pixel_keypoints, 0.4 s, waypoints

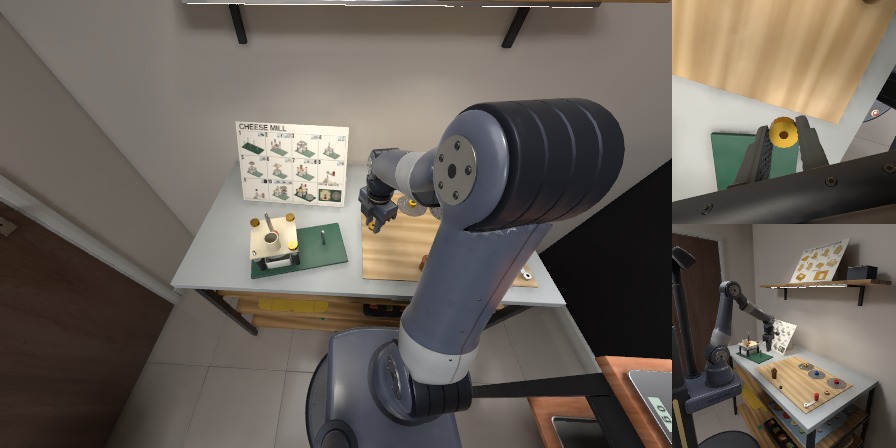R 113 4 685, 0 63 78, 53 66 -53, 27. Base. Camera 680, 0 -62 -78

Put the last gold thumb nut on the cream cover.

R502461449499502443505506470 B500500500
